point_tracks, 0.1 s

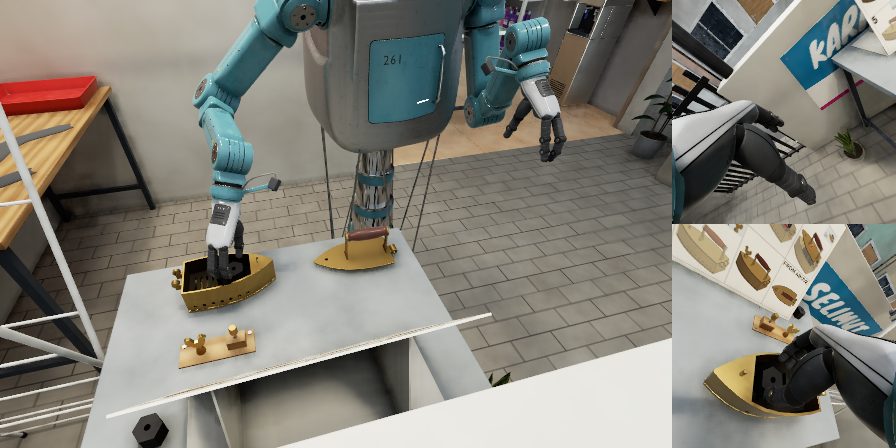R -219 82 741, -2 75 66, -24 64 -73, 45, tips 15 17 125, 21 78 126, 4 75 126. L 431 -180 791, 1 76 65, -37 -60 71, 96, tips 15 12 123, 21 -106 124, 4 -106 125. Base. Camera 618, -1 -76 -65
0: (220.3, 218.8, 0.662)
1: (238.1, 251.3, 0.764)
2: (224.2, 273.3, 0.717)
3: (0.015, 0.017, 0.125)
4: (0.021, 0.078, 0.126)
5: (0.004, 0.075, 0.126)
10: (545.9, 89.7, 0.713)
11: (507.1, 132.7, 0.832)
12: (546.2, 155.2, 0.750)
13: (0.015, 0.012, 0.123)
14: (0.021, -0.106, 0.124)
15: (0.004, -0.106, 0.125)
base: (0.000, 0.000, 0.000)

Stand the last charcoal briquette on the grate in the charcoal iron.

0: (218.6, 214.0, 0.653)
1: (236.6, 247.7, 0.756)
2: (222.9, 269.1, 0.709)
3: (0.015, 0.018, 0.125)
4: (0.021, 0.076, 0.126)
5: (0.004, 0.076, 0.126)
10: (545.9, 89.7, 0.713)
11: (507.0, 132.7, 0.832)
12: (546.2, 155.1, 0.750)
